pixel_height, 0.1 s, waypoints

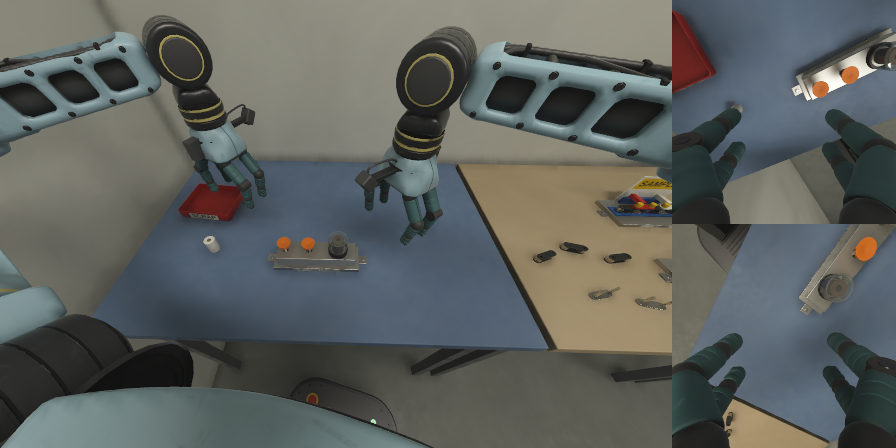R 105 297 268, 0 100 -1, -56 1 83, 77, tips 19 -46 131, 19 48 131, -19 48 131, -19 -48 131. L -198 298 343, 0 100 -1, 87 -1 -48, 77, tips 19 46 131, 19 -47 131, -19 -47 131, -19 48 131. Base. Camera 522, 0 77 64, 100 0 0

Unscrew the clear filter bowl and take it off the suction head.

R380217212501544500487t500507500i500492500m500492500r500508500 L236196184501514500488t500493500i500507500m500507500r500493500 B500500500
